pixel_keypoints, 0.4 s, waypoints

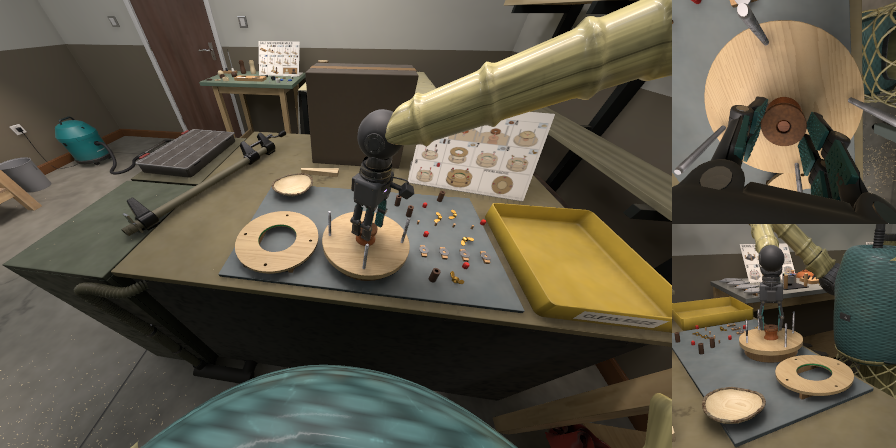R 82 2 576, -1 72 69, -61 55 -57, 51. Camera 517, 0 -73 -69

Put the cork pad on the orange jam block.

R536441500540487508521514492
